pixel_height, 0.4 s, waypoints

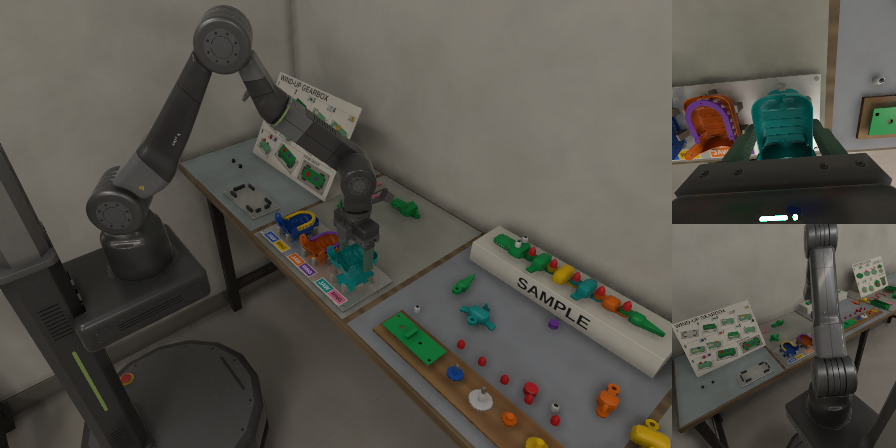R 36 739 838, 0 100 0, 61 0 -79, 76. Base. Camera 815, -1 61 80, 100 1 0

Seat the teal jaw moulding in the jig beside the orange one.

R355259068500499500494 B500500500
